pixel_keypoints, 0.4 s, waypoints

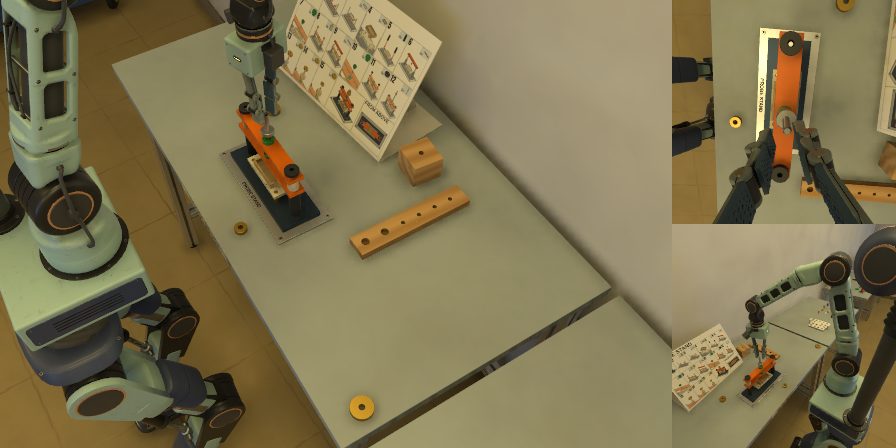R -136 -220 1309, 1 59 80, 64 -62 45, 24. Base. Camera 1168, -1 -59 -81

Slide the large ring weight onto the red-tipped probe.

R434289460425381456452345470 B500500500
